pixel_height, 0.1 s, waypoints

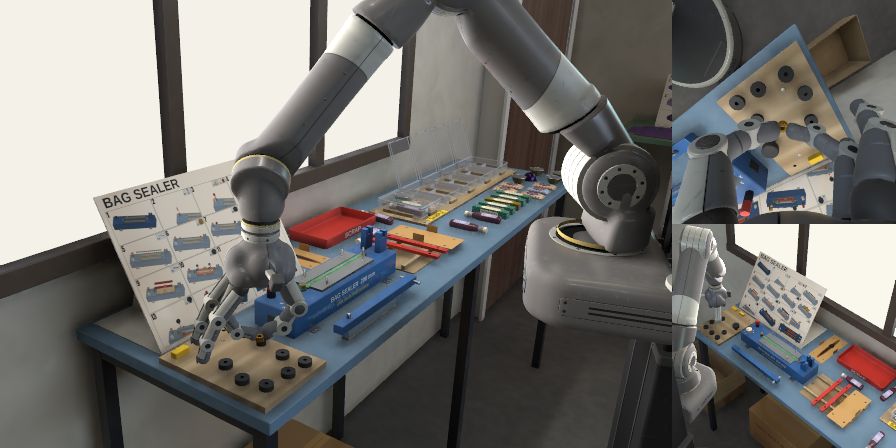R -114 531 918, -3 100 -1, -95 -3 -32, 6, tips 0 -17 158, 30 95 176, 0 12 160, -30 96 176. Base. Camera 595, 1 34 94, 100 -3 0

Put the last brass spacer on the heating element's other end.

R260328075500500500494t500505497i500500500m500493497r500499500 B501500500
